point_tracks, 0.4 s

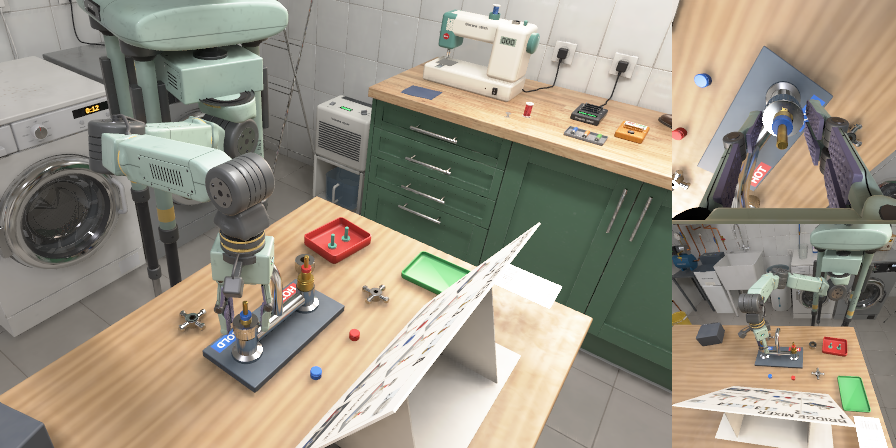R -143 150 823, -7 83 55, -100 -8 0, 47. Base. Camera 681, 6 -82 -56
0: (242.5, 257.5, 0.756)
1: (266.0, 319.0, 0.822)
2: (224.1, 315.6, 0.823)
base: (0.000, 0.000, 0.000)

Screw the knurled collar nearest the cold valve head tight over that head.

0: (238.0, 258.6, 0.753)
1: (256.8, 307.9, 0.842)
2: (224.6, 329.7, 0.798)
